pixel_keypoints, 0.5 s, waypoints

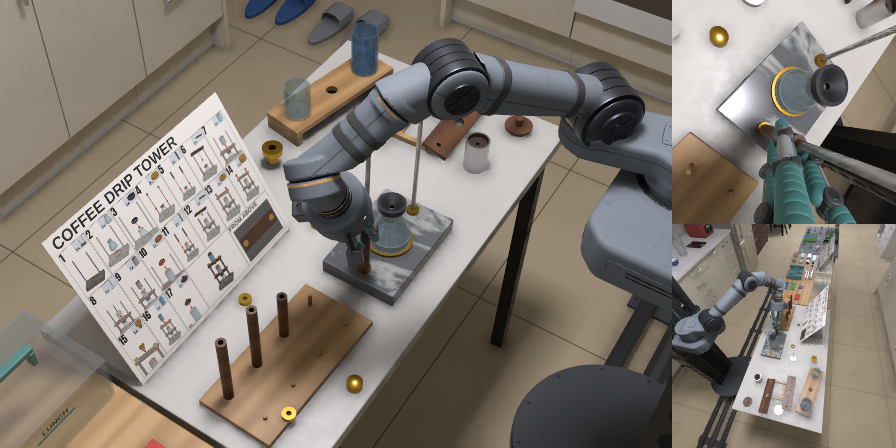R 48 22 1652, 27 30 91, 49 -86 14, 20. Base. Camera 1369, 0 -67 -74

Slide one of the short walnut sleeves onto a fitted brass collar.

R508485500518539499534495501 B500500500
